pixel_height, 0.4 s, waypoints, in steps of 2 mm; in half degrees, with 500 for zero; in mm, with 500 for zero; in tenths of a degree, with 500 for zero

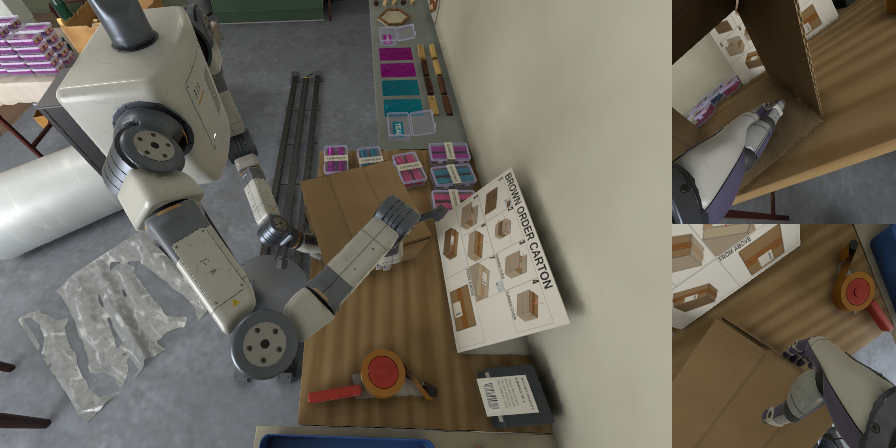R 83 717 439, -20 65 73, 17 76 -63, 86, tips 15 -4 124, 21 97 125, 4 98 125, -12 97 122, -27 96 106. L -82 942 489, 15 99 -7, -98 14 -10, 30, tips 56 -104 75, 27 -144 97, 4 -154 102, -17 -144 99, -40 -123 85. Base. Camera 1719, -4 82 56, 100 5 0

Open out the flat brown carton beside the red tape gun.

R370212499501500500498t500500500i500497501m500497500r500500499l500502500 L324266378504503491485t501500500i500500500m505513513r501503503 B500500500
